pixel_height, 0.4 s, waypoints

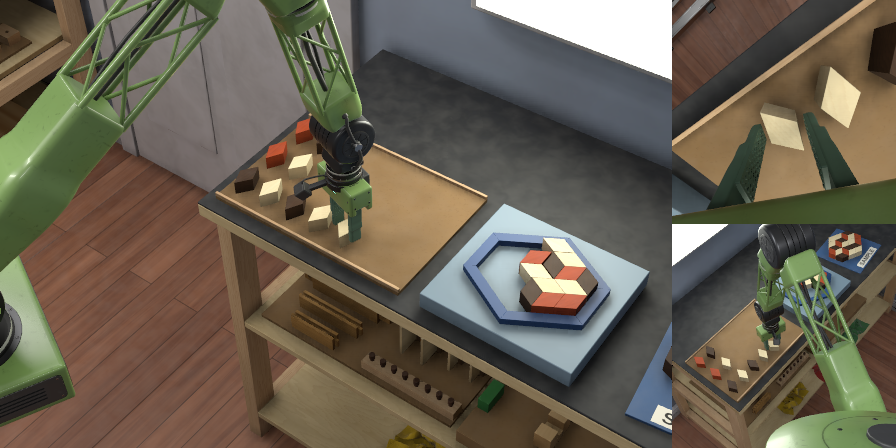R -37 1456 1448, 0 100 0, -55 0 84, 45. Base. Camera 1485, -3 70 71, 100 4 0

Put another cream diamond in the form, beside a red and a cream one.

R346229030500500500479 B500500500
